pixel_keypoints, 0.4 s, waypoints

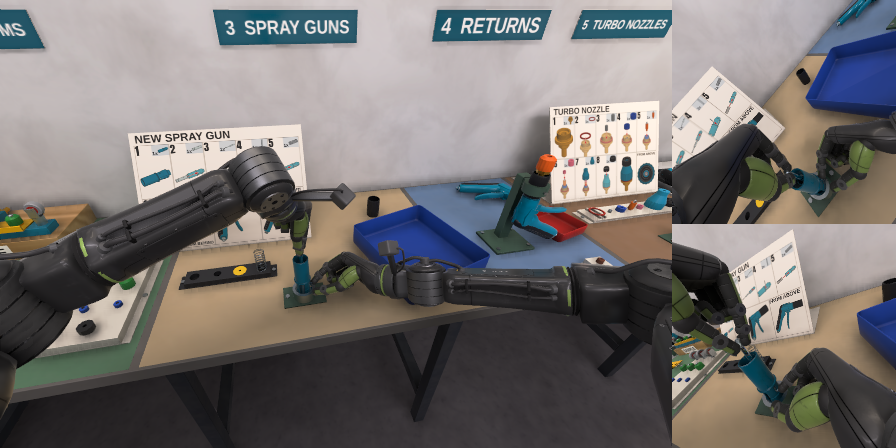R -38 127 611, -86 48 14, -19 -58 80, 4, tips 15 33 124, 15 61 125, 6 44 74, -10 40 66, -21 40 59. L -68 42 565, -2 81 59, -12 59 -80, 0, tips 15 -38 125, 16 -56 126, 7 -44 67, -10 -42 60, -21 -40 54. Base. Head -11 35. Camera 1283, 0 -81 -58

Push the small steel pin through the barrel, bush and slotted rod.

R532549499483598496481582504t500501500i500500500m500500499r500500500l499500500 L460450499t501494498i501506498m500499500r500500500l500500500 B500500500
